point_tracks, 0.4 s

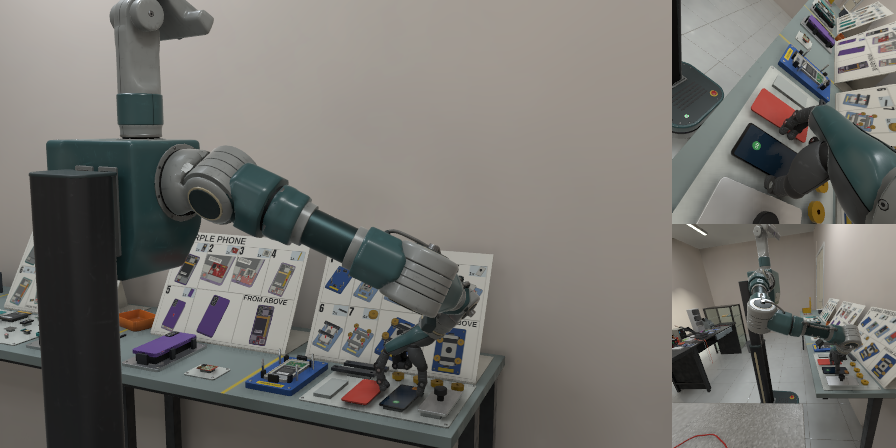R 135 333 1388, 0 99 15, -89 -7 46, 62, tips 15 8 124, 24 85 125, 6 85 125, -10 40 66, -22 39 59. Base. Camera 561, 0 -99 -14
0: (401.7, 329.1, 1.371)
1: (419.8, 389.3, 1.370)
2: (382.6, 382.2, 1.407)
3: (0.015, 0.008, 0.124)
4: (0.024, 0.085, 0.125)
5: (0.006, 0.085, 0.125)
6: (-0.010, 0.040, 0.066)
7: (-0.022, 0.039, 0.059)
base: (0.000, 0.000, 0.000)

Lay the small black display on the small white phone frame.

0: (402.2, 335.9, 1.374)
1: (419.3, 395.9, 1.372)
2: (384.3, 389.1, 1.409)
3: (0.015, 0.011, 0.124)
4: (0.024, 0.083, 0.125)
5: (0.006, 0.083, 0.125)
7: (-0.021, 0.039, 0.059)
